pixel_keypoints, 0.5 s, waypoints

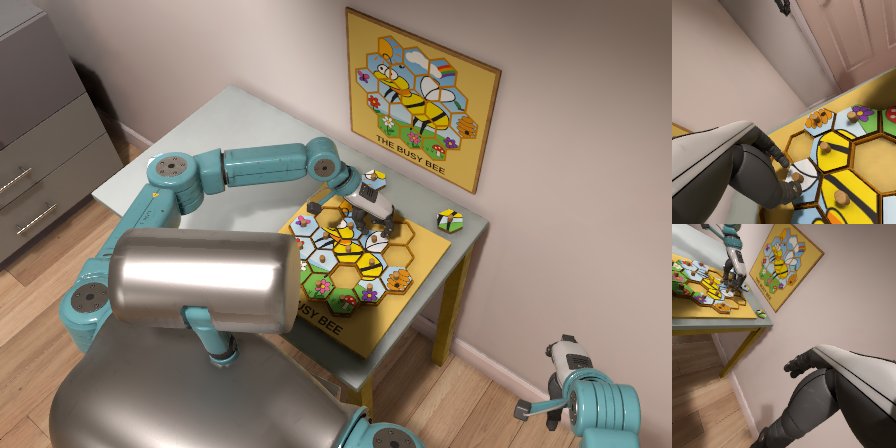R 339 253 928, 5 59 80, 24 -79 57, 96, tips 15 -12 123, 21 106 124, 4 106 125. L 82 17 1285, 5 59 80, -97 -15 17, 12, tips 15 -28 124, 15 -68 125, 7 -43 69. Base. Camera 1104, -5 -60 -80

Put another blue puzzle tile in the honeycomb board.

R735692500 L490430510487486506498481513t500500500i500501500m500500505 B500500500
